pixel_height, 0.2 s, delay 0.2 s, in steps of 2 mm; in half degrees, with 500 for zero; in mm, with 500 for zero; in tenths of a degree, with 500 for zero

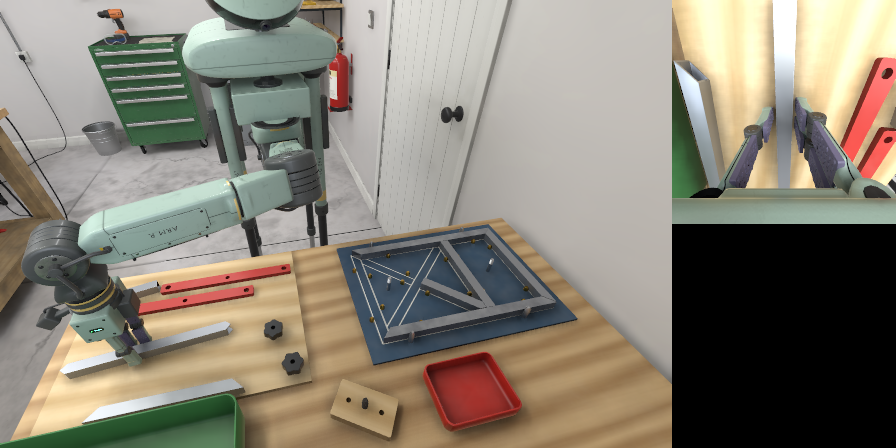R -382 543 316, 0 100 0, -31 0 95, 27. Base. Camera 1428, -1 63 78, 100 2 0

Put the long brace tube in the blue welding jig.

R134347442500500500473 B500500500
